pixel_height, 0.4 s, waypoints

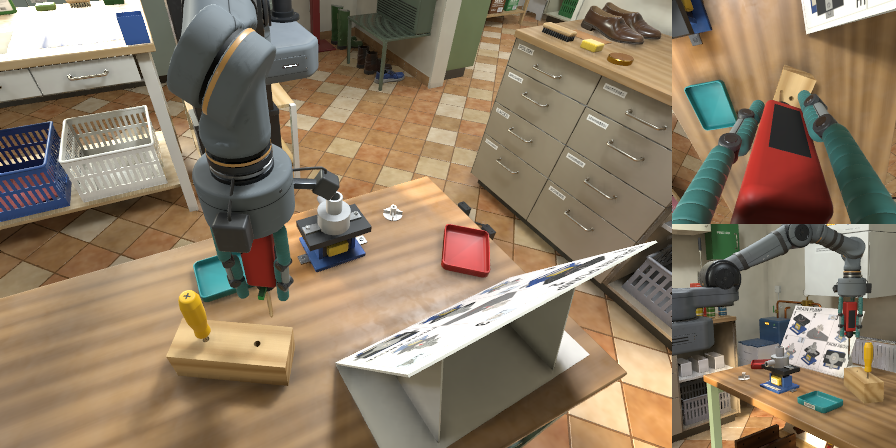R -91 423 316, 0 100 2, 83 1 -55, 48. Base. Camera 637, 1 70 71, 100 -2 0

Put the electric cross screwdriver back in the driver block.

R245301198499500500490
